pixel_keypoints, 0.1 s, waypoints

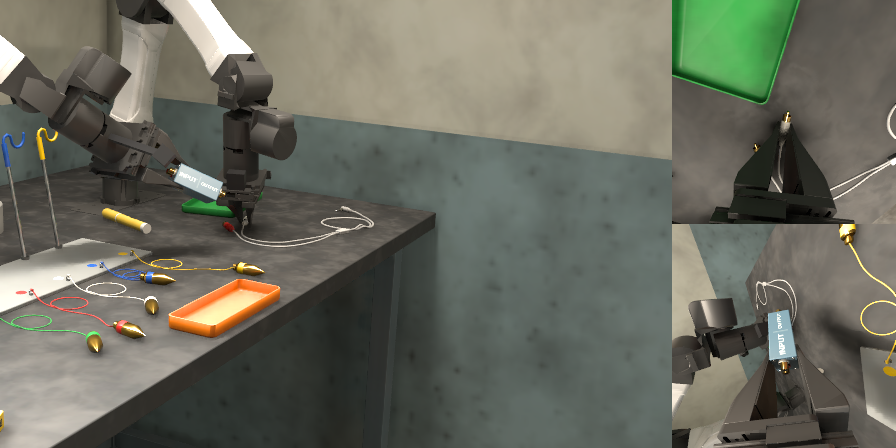R -228 -71 1381, 52 39 76, -32 91 -25, 30. L -153 -13 1611, -4 91 40, 99 8 -7, 12. Camera 413, 6 -97 -25

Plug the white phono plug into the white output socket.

R288371500349407499340444501 L410387500416488500404486500
